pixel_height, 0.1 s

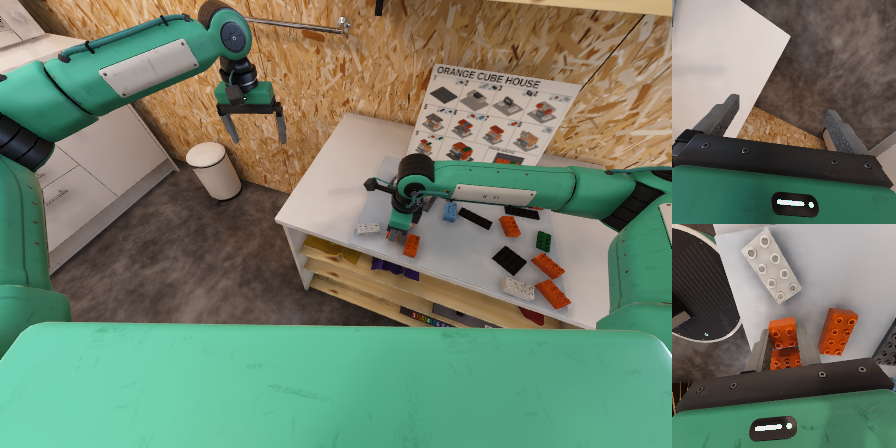R 162 531 339, 0 100 0, 32 0 95, 30. L -192 339 496, 0 100 0, -100 0 1, 110. Base. Camera 574, 0 82 57, 100 0 0

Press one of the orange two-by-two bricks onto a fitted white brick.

R396218068500504500490 L258137235 B500500500
